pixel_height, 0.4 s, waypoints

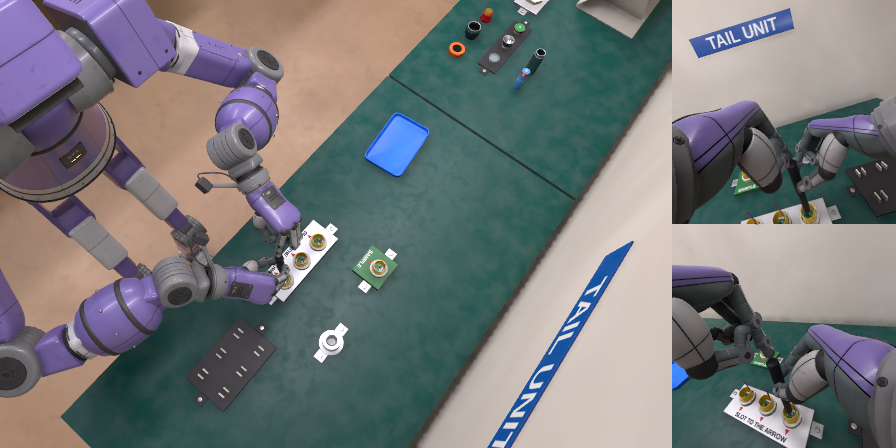R -73 985 303, 38 72 58, 86 -5 -50, 4, tips 16 33 125, 16 60 125, 7 45 66, -10 42 58. L -68 930 314, 5 89 -46, -80 31 52, 0, tips 21 -44 81, 17 -47 124, 6 -43 75, -10 -40 66. Base. Camera 1128, 4 93 37, 100 -5 0

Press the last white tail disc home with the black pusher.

R278267133502501502496t500502499i500498499m499499505r500499503 L277253188500499500500t500500500i500499501m500501500r500500500 B500500500
